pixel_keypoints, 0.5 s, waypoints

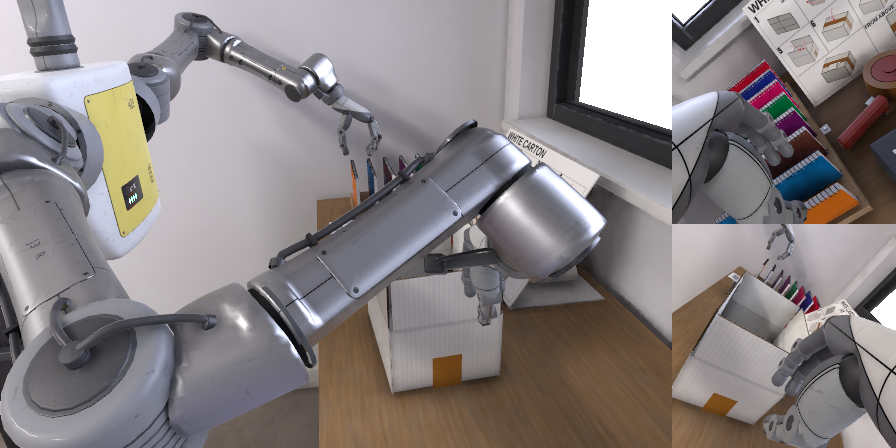R 181 96 620, 10 79 61, 6 -61 79, 29, tips 15 28 134, 25 74 135, 7 74 136, -11 74 131. L 60 -200 1344, 1 93 38, -100 2 -2, 46, tips 13 -20 134, 24 -82 136, 6 -82 135, -11 -82 131. Base. Camera 1365, -9 -92 -38

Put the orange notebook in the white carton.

R649500501646636498638589504t500500500i500500500m500500500r500500500 L517326549506389547526390548t500500500r500500500 B500500500
